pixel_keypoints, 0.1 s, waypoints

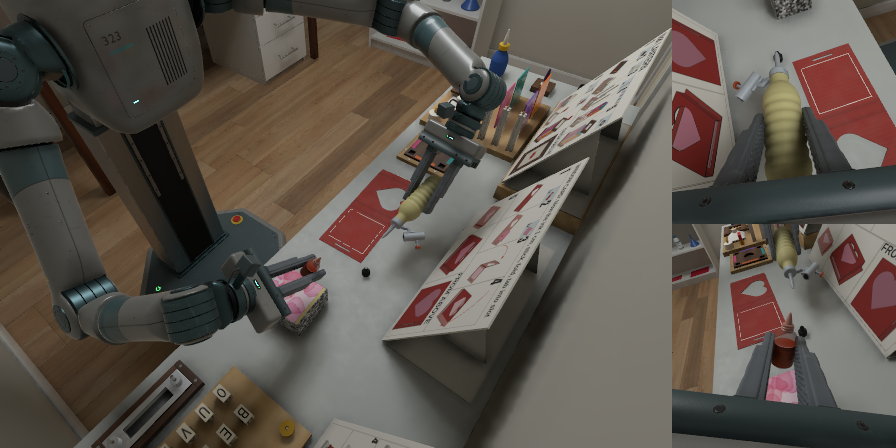R -44 84 774, 63 -17 76, 54 80 -27, 24. L 182 -49 896, -42 84 35, -69 -54 48, 45. Base. Camera 778, -2 -63 -78

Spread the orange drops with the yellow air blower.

R430599516473557508479585521 L580400368547465407567491405 B499499500
